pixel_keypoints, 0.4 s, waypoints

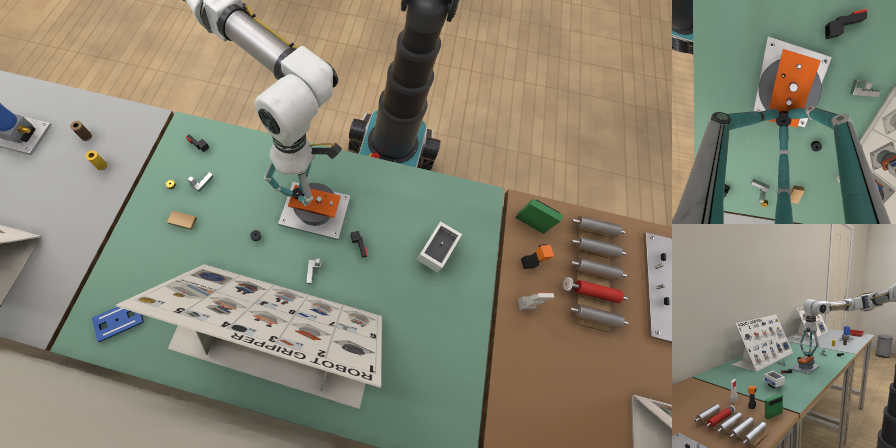R -87 -71 893, -2 39 92, -49 80 -35, 18, tips 0 -16 198, 12 7 199, -15 8 199. Base. Camera 875, 2 -39 -92

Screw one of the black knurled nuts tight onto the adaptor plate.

R457411499466451492456451507t500510497i484497495m514486493 B500500500
